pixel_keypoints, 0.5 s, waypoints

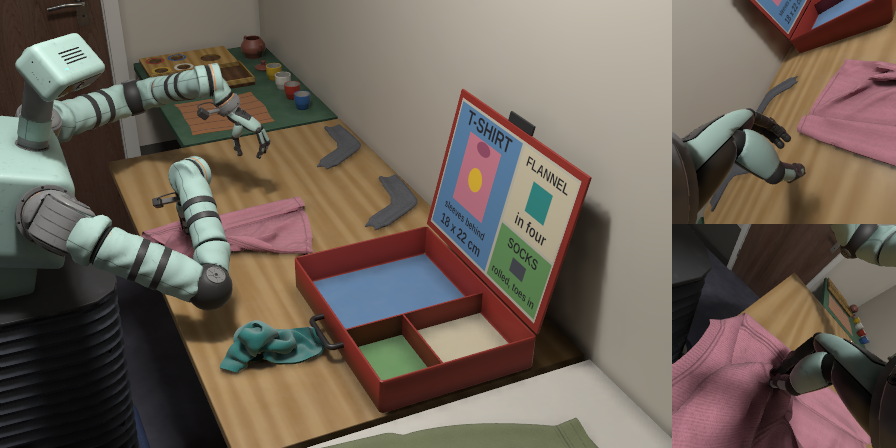R -348 9 2076, 3 87 48, -28 -46 84, 0, tips 13 31 105, 18 42 105, 3 39 105. L -212 -176 2186, -3 86 51, -100 -7 7, 34, tips 13 -16 105, 18 -63 105, 3 -63 105. Base. Camera 1882, -2 -86 -51

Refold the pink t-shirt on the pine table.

R345442495351510501349503501t505541475i496473483m502487492 L431348473422415474441417474t500500501i500500500m500500500 B500500500
